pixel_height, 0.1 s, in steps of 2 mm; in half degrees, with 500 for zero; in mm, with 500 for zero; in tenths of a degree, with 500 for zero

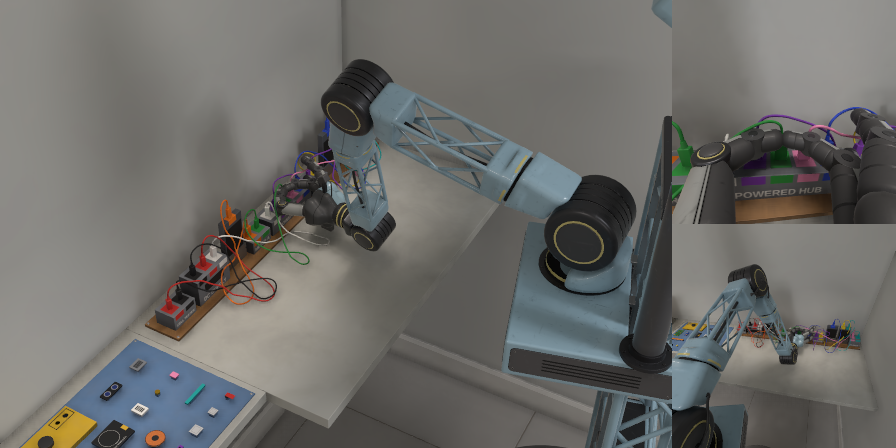R -153 1382 1934, -79 1 61, 61 -3 79, 0, tips 0 -13 160, 30 95 176, 0 6 162, -30 97 175. Base. Camera 2290, -1 61 79, 100 2 0

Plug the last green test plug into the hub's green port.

R284191449499500498500t500524482i500499501m500465469r500497502 B500500500
